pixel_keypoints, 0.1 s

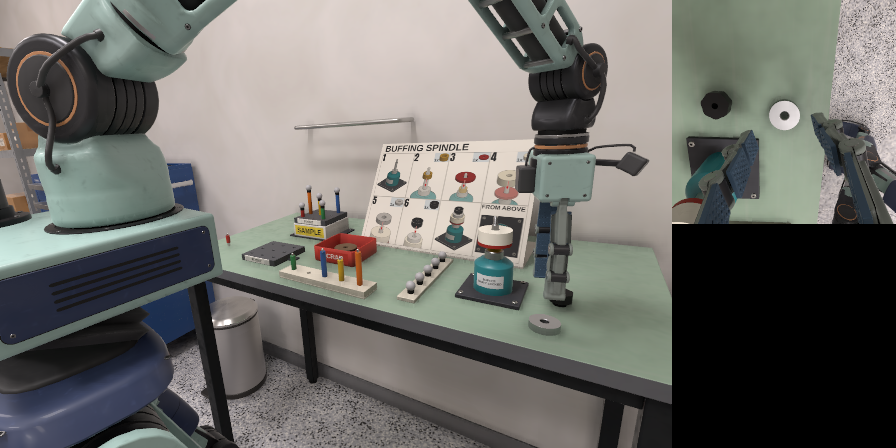R 320 76 542, 7 96 26, -30 27 -91, 64. Base. Camera 328, -7 -96 -26

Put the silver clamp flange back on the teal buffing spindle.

R714490516703586514715624516 B500500500
